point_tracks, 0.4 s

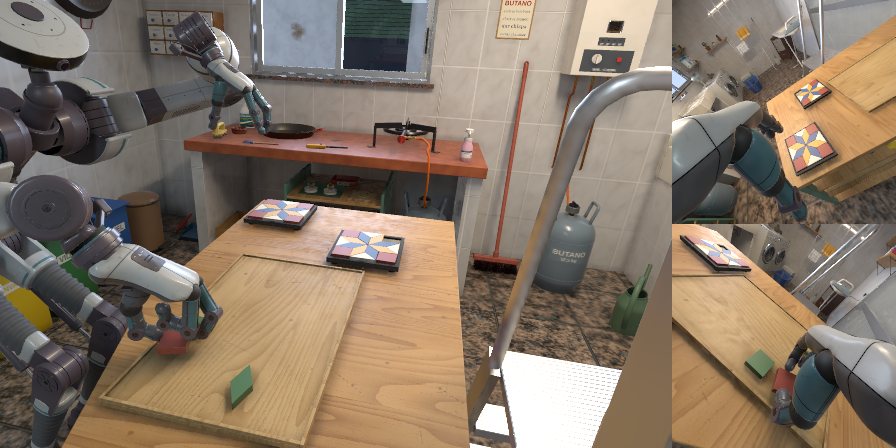R -242 176 638, -1 92 39, 100 1 1, 20, tips 24 29 134, 26 85 136, 9 54 81. L -264 -263 1130, -4 92 38, -97 -12 19, 119, tips 22 14 152, 30 -130 154, 6 -130 154. Camera 445, 4 -92 -38
0: (163.2, 269.9, 0.592)
1: (161.7, 339.6, 0.638)
2: (188.0, 339.7, 0.638)
3: (0.024, 0.029, 0.134)
4: (0.026, 0.085, 0.136)
5: (0.009, 0.054, 0.081)
10: (234.2, 77.4, 1.084)
11: (212.7, 122.7, 1.143)
12: (261.0, 126.6, 1.117)
13: (0.022, 0.014, 0.152)
14: (0.030, -0.130, 0.154)
15: (0.006, -0.130, 0.154)

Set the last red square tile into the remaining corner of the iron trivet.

0: (206.9, 233.5, 0.631)
1: (207.0, 302.0, 0.676)
2: (222.6, 302.3, 0.676)
3: (0.025, 0.039, 0.131)
4: (0.027, 0.075, 0.132)
5: (0.009, 0.055, 0.079)
10: (234.1, 77.4, 1.084)
11: (212.7, 122.7, 1.144)
12: (260.9, 126.6, 1.117)
